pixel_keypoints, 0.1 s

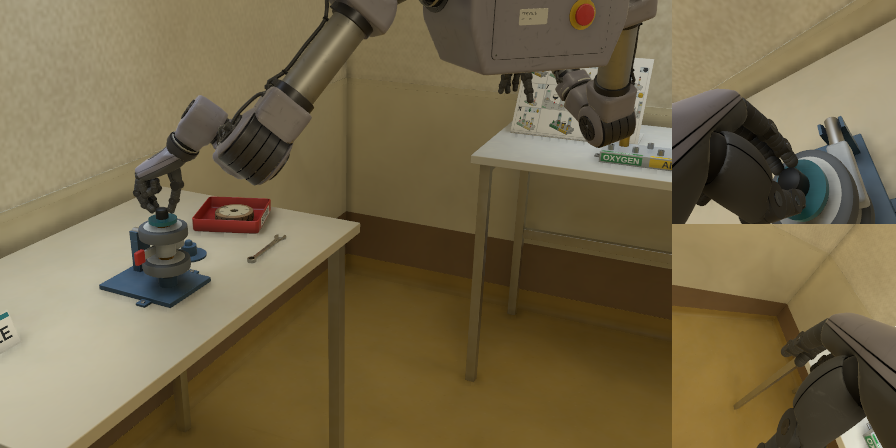R 451 -325 1925, 0 93 37, -33 -35 88, 96, tips 15 -12 123, 26 105 124, 5 106 125, -16 106 122, -40 102 103. L -357 -38 1577, -3 91 41, 98 11 -18, 21, tips 14 -26 124, 22 -61 126, 5 -62 126, -12 -43 55, -28 -40 51. Base. Camera 737, 0 -93 -37

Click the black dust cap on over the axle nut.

R683232500 L321374495336459495315456496t500502499i500498499m500498499r500500500l500501500 B500500500
